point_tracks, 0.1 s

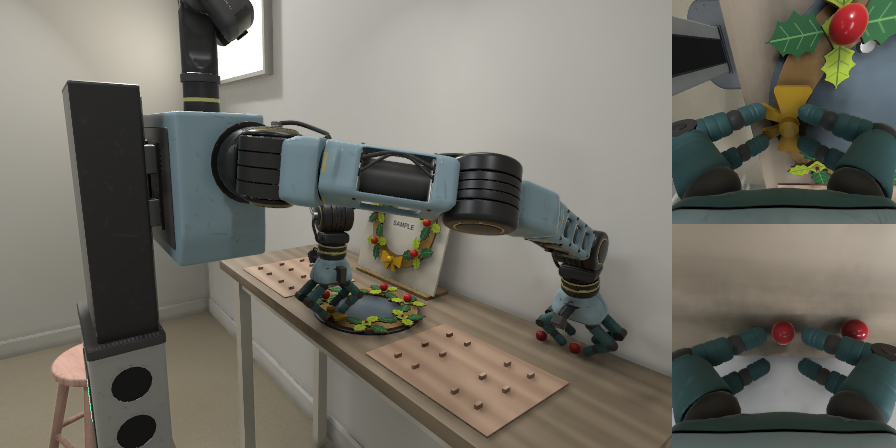R 468 238 799, 22 90 39, -62 -18 76, 29, tips 19 -22 109, 19 23 109, -19 22 109, -19 -22 109. L -16 198 894, -5 98 21, 85 -6 52, 27, tips 19 20 108, 19 -23 109, -19 -23 109, -19 21 108. Base. Camera 397, 1 -98 -22
0: (578.8, 294.7, 0.753)
1: (592.1, 351.7, 0.780)
2: (564.7, 341.4, 0.818)
3: (0.019, -0.022, 0.109)
4: (0.019, 0.023, 0.109)
5: (-0.019, 0.022, 0.109)
6: (-0.019, -0.022, 0.109)
10: (330.5, 261.7, 0.870)
11: (337.0, 313.2, 0.906)
12: (318.3, 317.1, 0.882)
13: (0.019, 0.020, 0.108)
14: (0.019, -0.023, 0.109)
15: (-0.019, -0.023, 0.109)
16: (-0.019, 0.021, 0.108)
base: (0.000, 0.000, 0.000)

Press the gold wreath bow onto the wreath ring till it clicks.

0: (579.0, 294.9, 0.752)
1: (589.7, 350.9, 0.784)
2: (567.2, 342.4, 0.814)
3: (0.019, -0.017, 0.109)
4: (0.019, 0.018, 0.109)
5: (-0.019, 0.017, 0.109)
6: (-0.019, -0.017, 0.109)
10: (330.3, 261.6, 0.870)
11: (333.7, 313.7, 0.903)
12: (320.8, 316.4, 0.886)
13: (0.019, 0.017, 0.107)
14: (0.019, -0.019, 0.107)
15: (-0.019, -0.018, 0.107)
16: (-0.019, 0.018, 0.106)
